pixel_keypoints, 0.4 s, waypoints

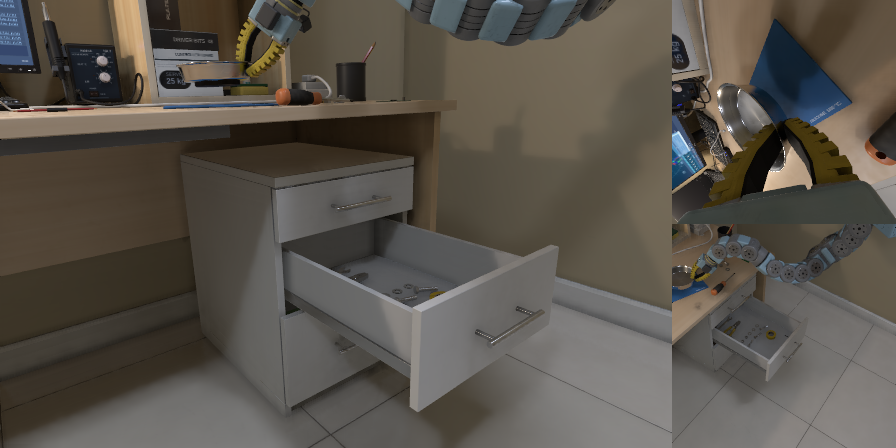R -178 -305 863, -57 72 38, 78 63 -3, 2. Base. Camera 446, -2 -96 -28

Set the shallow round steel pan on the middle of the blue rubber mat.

R443221520409295518415303518
